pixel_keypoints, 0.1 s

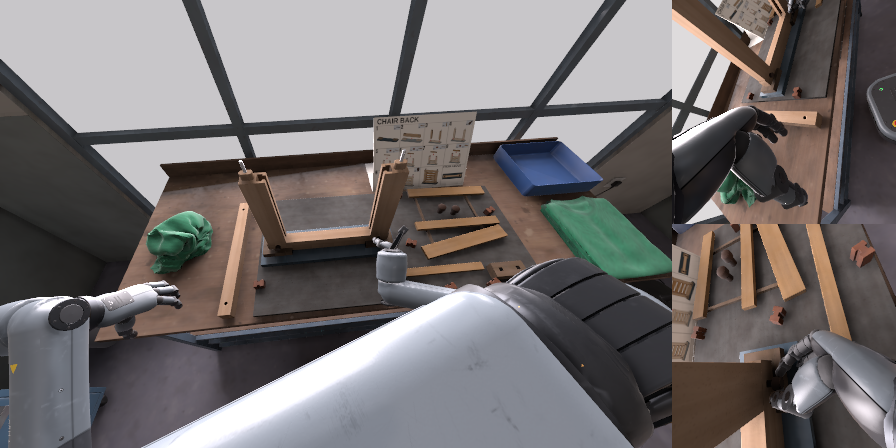R 153 66 774, -37 -36 86, 73 46 51, 11, tips 17 25 124, 25 61 124, 6 44 66, -13 42 57. L -434 223 536, -22 61 76, -59 54 -60, 80, tips 17 1 123, 28 -94 125, 6 -95 125, -17 -95 121. Base. Head -24 55. Camera 743, 0 -57 -82

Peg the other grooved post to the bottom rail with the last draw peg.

R564553502539523498547531505t500499500i501512501m500499507r500499505 L295611501294665496342612504t500500500i500500500m500500500r500500500 B500500500
